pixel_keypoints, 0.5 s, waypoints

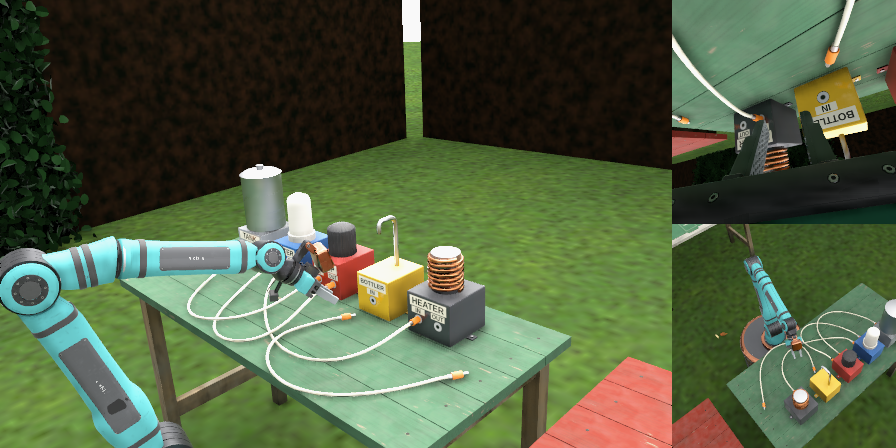R -16 197 1678, 74 50 45, -35 -28 89, 36. Camera 882, -7 -94 -33

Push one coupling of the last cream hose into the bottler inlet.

R472583575506618571500606570
